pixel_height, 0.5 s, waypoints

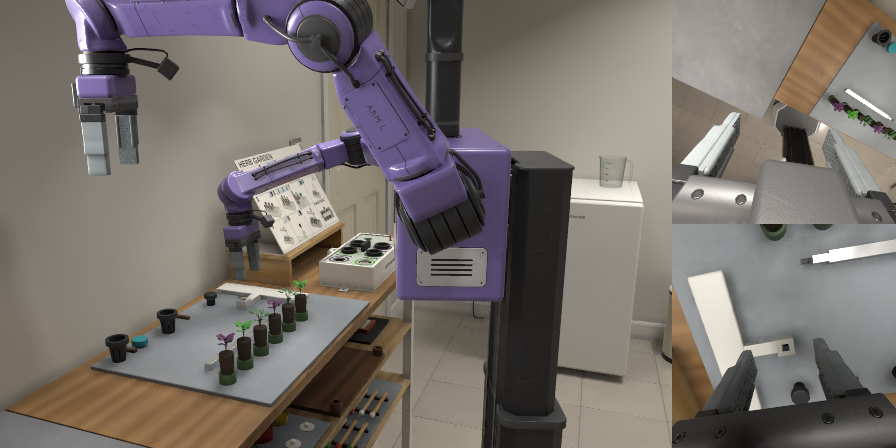R -232 497 1516, 9 100 -3, -38 1 -93, 64. L -326 129 912, 0 100 0, 7 0 100, 94. Base. Camera 613, 0 24 97, 100 1 0

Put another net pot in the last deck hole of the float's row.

R169295098503501510500 L114160484500500500500 B500500500
